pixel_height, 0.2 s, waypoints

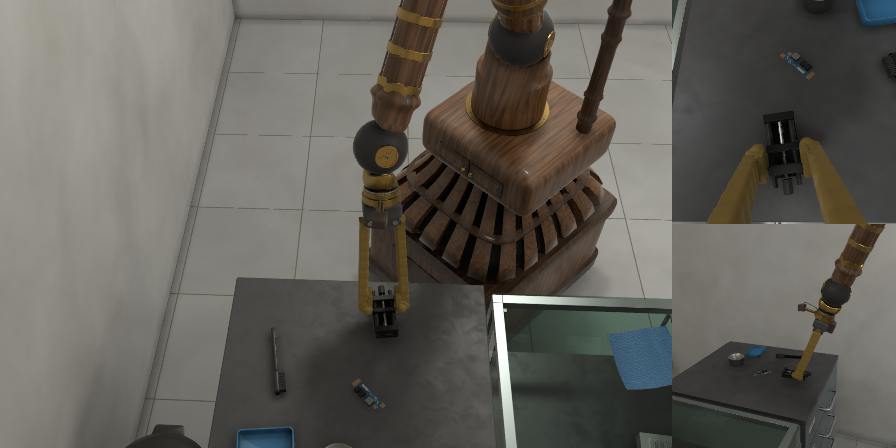R 63 1224 824, 2 93 -37, -100 0 -6, 43. Camera 1281, -2 77 64, 100 2 0

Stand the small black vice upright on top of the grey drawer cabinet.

R359276047501494500494
